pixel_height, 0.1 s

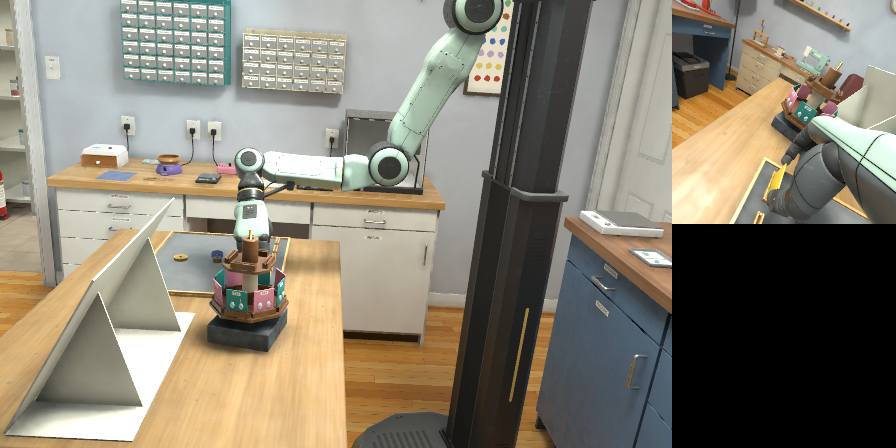R -137 538 1265, 17 99 0, 0 0 -100, 26, tips 20 25 148, 19 87 150, 8 53 90, -14 48 80. Base. Camera 601, 2 31 95, 100 -6 0

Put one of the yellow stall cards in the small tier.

R264268064500500500498t500500500i500498500m500499500r501500500 B500500500
